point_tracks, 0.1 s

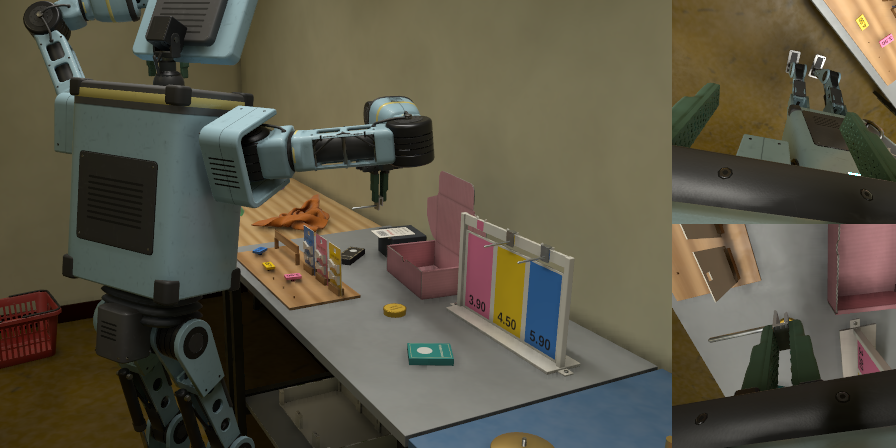R 109 -69 1916, 0 96 29, 90 -12 41, 11. L -455 -410 2046, 0 96 29, 84 15 -52, 110. Base. Camera 747, 0 -96 -28
0: (378.8, 149.2, 1.881)
1: (372.6, 196.5, 1.909)
2: (383.6, 195.2, 1.922)
10: (164.0, 26.0, 2.012)
11: (184.7, 72.9, 2.012)
12: (150.0, 70.6, 2.080)
base: (0.000, 0.000, 0.000)

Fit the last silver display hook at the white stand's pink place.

0: (394.2, 149.9, 1.842)
1: (389.7, 198.0, 1.872)
2: (396.9, 197.0, 1.880)
10: (164.1, 26.1, 2.012)
11: (184.7, 73.0, 2.013)
12: (150.0, 70.7, 2.080)
